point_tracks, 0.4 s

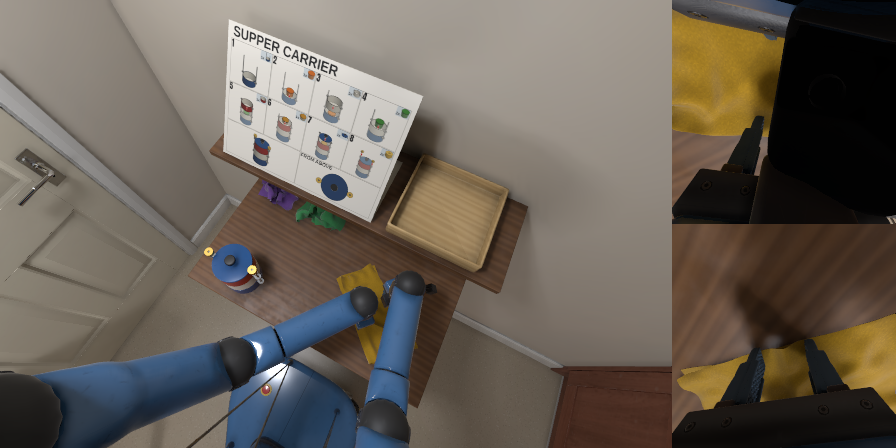R 171 244 1012, -5 41 91, 34 86 -37, 50. L 69 276 997, 2 39 92, 34 87 -37, 49. Base. Camera 1037, 2 -40 -92
0: (399.0, 293.6, 0.903)
1: (385.7, 291.3, 1.025)
2: (394.7, 312.9, 0.999)
10: (359.5, 307.7, 0.886)
11: (361.7, 324.6, 0.984)
12: (353.4, 302.6, 1.010)
base: (0.000, 0.000, 0.000)

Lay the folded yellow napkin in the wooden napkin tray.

0: (398.9, 293.6, 0.905)
1: (385.9, 292.1, 1.026)
2: (394.3, 312.1, 1.002)
10: (359.2, 308.4, 0.889)
11: (361.1, 324.1, 0.988)
12: (353.7, 304.5, 1.011)
